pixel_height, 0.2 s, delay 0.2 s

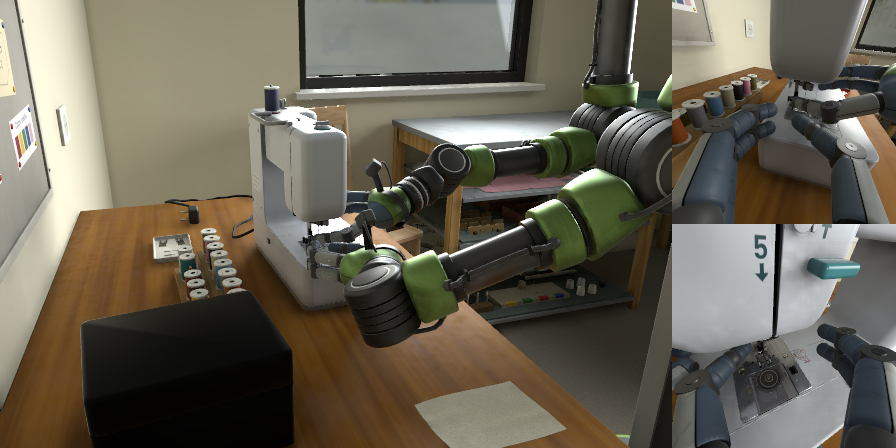R -23 322 900, -95 31 9, 3 -18 98, 72, tips 0 -45 145, 12 44 147, -12 44 146. L -15 328 795, -56 11 82, 82 0 57, 16, tips 0 17 145, 12 -16 146, -12 -16 146. Base. Camera 433, 0 34 94, 100 0 0

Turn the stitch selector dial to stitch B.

R330220118500500500501t500501501i500500500m500500500 L326250106500500500501t500500500i500500500m500500500
